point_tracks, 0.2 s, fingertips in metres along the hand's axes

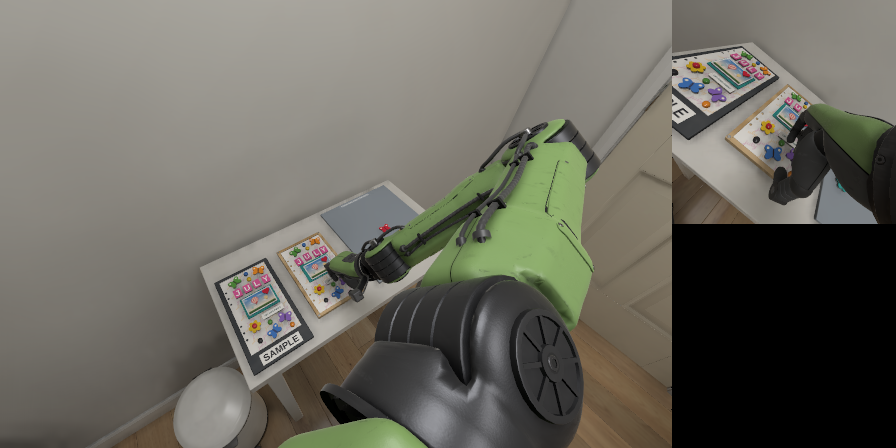R 19 161 718, 2 72 70, -68 -50 54, 26, tips 16 19 107, 17 75 108, 7 43 74, -10 40 66. Base. Head -51 48. Camera 676, 0 -67 -75
0: (342.7, 256.8, 0.634)
1: (349.1, 292.7, 0.706)
2: (336.6, 281.4, 0.730)
3 thumb: (0.016, 0.019, 0.107)
4 index: (0.017, 0.075, 0.108)
5 middle: (0.007, 0.043, 0.074)
6 ring: (-0.010, 0.040, 0.066)
base: (0.000, 0.000, 0.000)
head: (-0.893, 0.841)

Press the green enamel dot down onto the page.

0: (344.6, 258.8, 0.633)
1: (352.4, 295.4, 0.703)
2: (337.6, 282.3, 0.731)
3 thumb: (0.015, 0.012, 0.112)
4 index: (0.016, 0.083, 0.115)
5 middle: (0.007, 0.044, 0.073)
6 ring: (-0.010, 0.041, 0.066)
head: (-0.891, 0.841)
